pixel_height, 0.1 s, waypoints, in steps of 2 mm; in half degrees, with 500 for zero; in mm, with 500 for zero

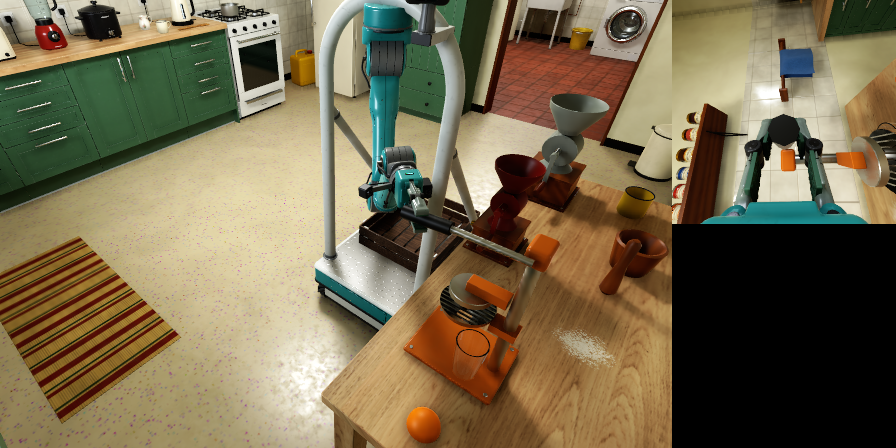R 157 456 600, 5 -4 -100, 5 100 -4, 27. Camera 1623, 0 62 79, 100 1 0

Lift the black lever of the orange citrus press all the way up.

R423202602511501514492
